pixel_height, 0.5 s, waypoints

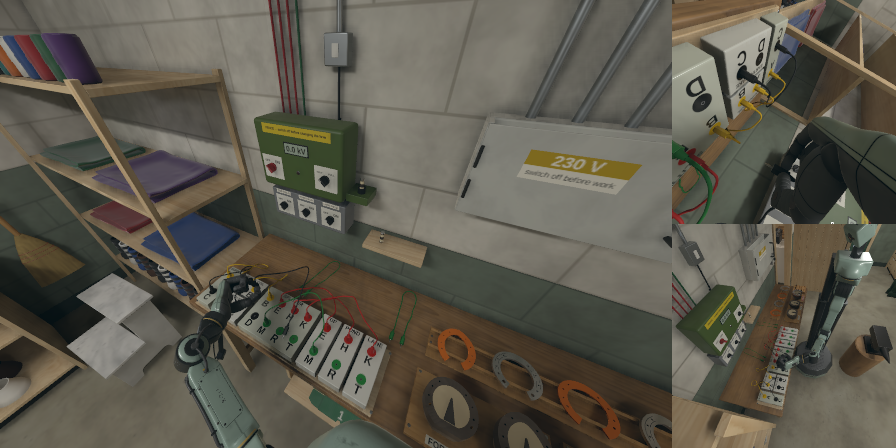R -266 637 479, 74 15 66, -66 -1 75, 0, tips 23 43 129, 25 67 132, 8 54 77, -14 51 68. Base. Head -62 38. Camera 839, 0 62 79, 100 0 0

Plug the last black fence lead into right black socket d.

R248296163499490499501t504527483i506474480m500500501r500500500 B500500500
